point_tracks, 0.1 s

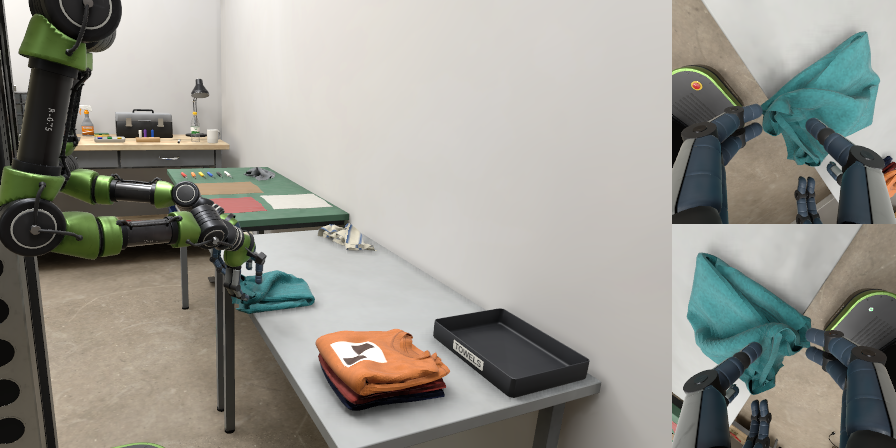R -217 158 1285, 13 84 53, -52 51 -68, 48, tips 0 -33 145, 12 32 146, -12 32 147. L -272 120 1411, 29 94 20, 94 -24 -24, 48, tips 0 33 145, 12 -32 146, -12 -32 147. Base. Camera 1372, 5 -96 -27
0: (237.8, 246.8, 1.222)
1: (257.4, 277.7, 1.308)
2: (240.4, 293.8, 1.262)
3: (0.000, -0.033, 0.145)
4: (0.012, 0.032, 0.146)
5: (-0.012, 0.032, 0.147)
10: (222.3, 225.7, 1.387)
11: (247.7, 263.6, 1.403)
12: (225.8, 269.0, 1.419)
13: (0.000, 0.033, 0.145)
14: (0.012, -0.032, 0.146)
15: (-0.012, -0.032, 0.147)
base: (0.000, 0.000, 0.000)

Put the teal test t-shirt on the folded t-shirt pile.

0: (238.3, 248.6, 1.223)
1: (258.0, 279.1, 1.310)
2: (240.6, 295.7, 1.263)
3: (0.000, -0.035, 0.145)
4: (0.012, 0.033, 0.146)
5: (-0.012, 0.033, 0.147)
10: (222.5, 227.4, 1.388)
11: (248.2, 265.1, 1.404)
12: (225.7, 270.6, 1.420)
13: (0.000, 0.035, 0.146)
14: (0.012, -0.033, 0.146)
